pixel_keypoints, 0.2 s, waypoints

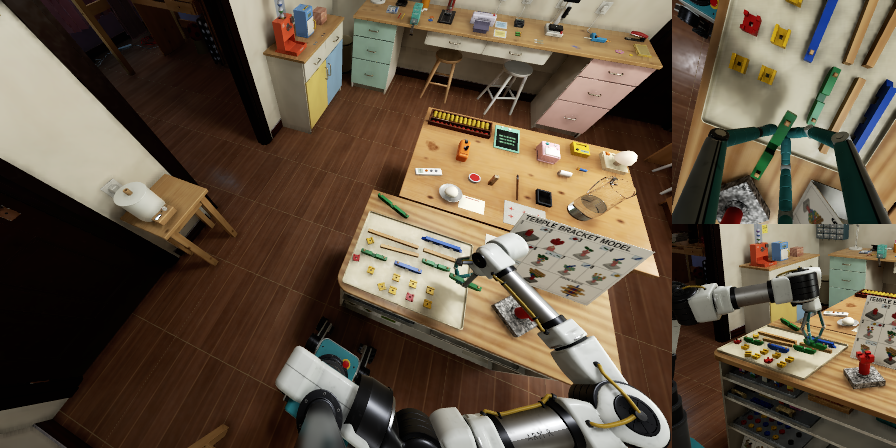R 501 216 909, 0 50 87, 51 -75 43, 11, tips 0 -18 200, 7 6 197, -5 6 198. Base. Camera 1004, -1 -48 -88

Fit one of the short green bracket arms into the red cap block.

R663569445642588453644582447t500512496i498493499m503490497 B500500500
